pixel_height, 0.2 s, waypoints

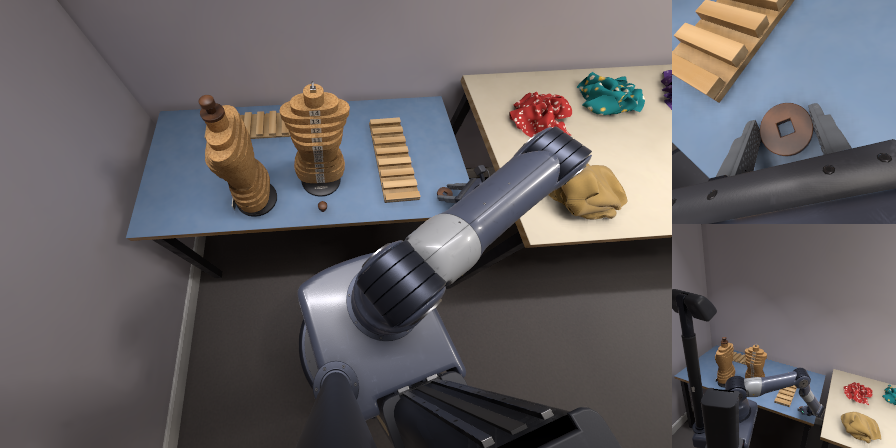R 401 859 528, -56 68 48, 65 0 76, 55. Base. Camera 876, 0 91 42, 100 0 0

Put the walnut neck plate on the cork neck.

R445187046499501499490 B500499500
